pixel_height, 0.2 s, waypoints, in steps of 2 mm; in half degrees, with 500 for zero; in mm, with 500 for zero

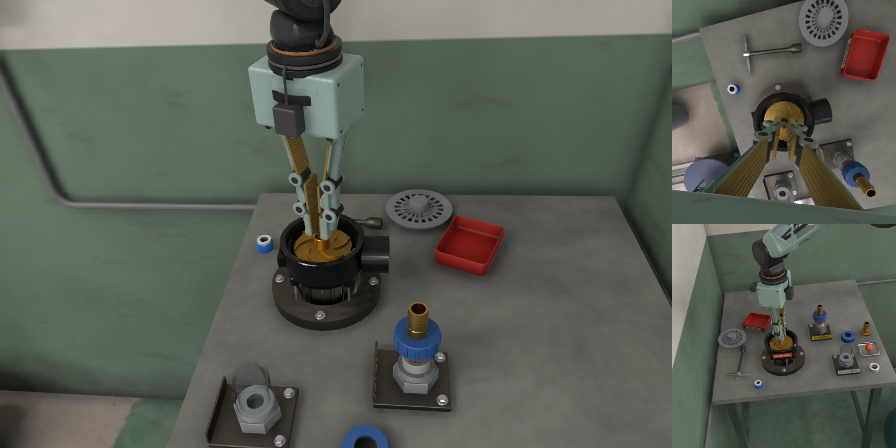R -52 483 635, -1 100 0, 89 1 -45, 12. Camera 1426, -4 61 79, 100 6 0

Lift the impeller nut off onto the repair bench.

R319218472500458500488
